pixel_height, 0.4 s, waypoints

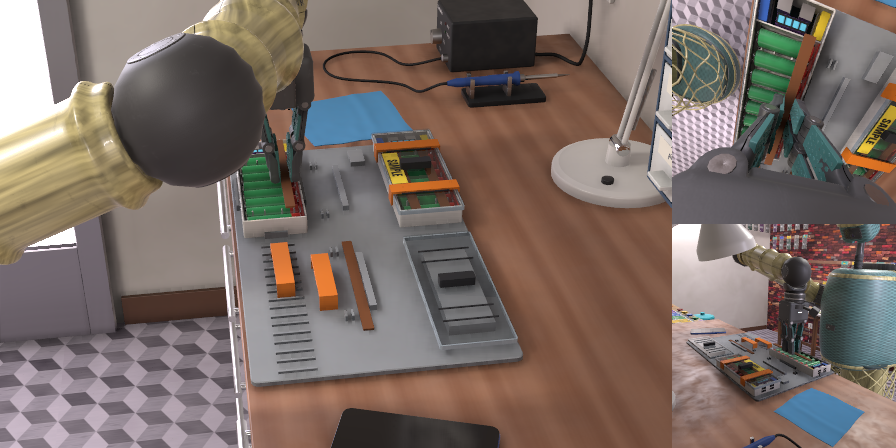R -80 653 1253, 1 100 0, 99 -1 13, 11. Camera 713, -1 51 86, 100 2 0

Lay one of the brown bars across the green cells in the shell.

R281163058500500501489
